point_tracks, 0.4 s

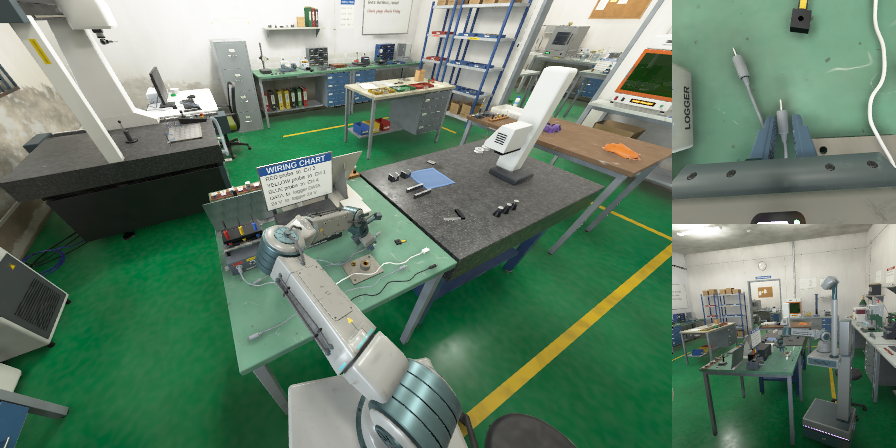R 144 94 988, 39 53 75, 47 59 -66, 19. Base. Head -10 42. Camera 748, 0 -74 -67
0: (360.0, 230.6, 0.898)
1: (366.0, 241.9, 1.001)
2: (371.2, 247.9, 0.975)
base: (0.000, 0.000, 0.000)
head: (-0.174, 0.733)

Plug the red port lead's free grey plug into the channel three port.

0: (359.5, 231.2, 0.899)
1: (365.6, 242.5, 1.003)
2: (370.8, 248.4, 0.977)
